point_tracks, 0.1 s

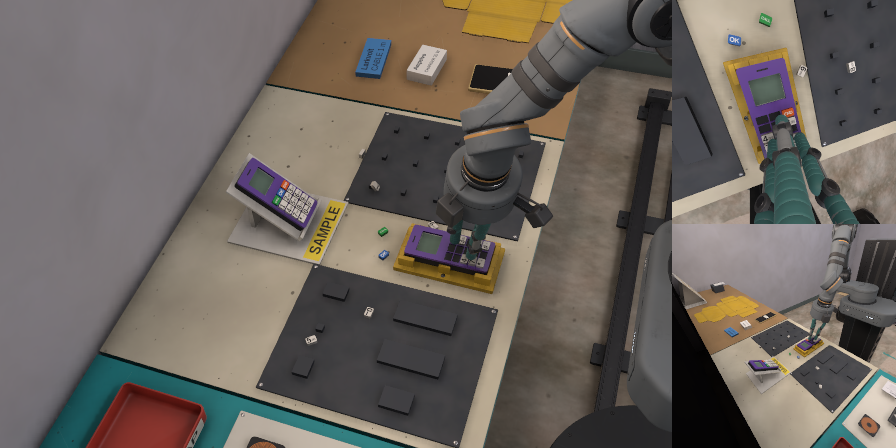R 203 25 1265, 3 48 88, -17 -86 48, 25. Camera 1830, -7 -65 -76
0: (476.9, 199.9, 1.160)
1: (471.1, 252.4, 1.254)
2: (463.8, 226.8, 1.276)

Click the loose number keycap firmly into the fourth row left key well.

0: (476.2, 203.5, 1.168)
1: (470.7, 255.4, 1.263)
2: (463.3, 229.9, 1.284)
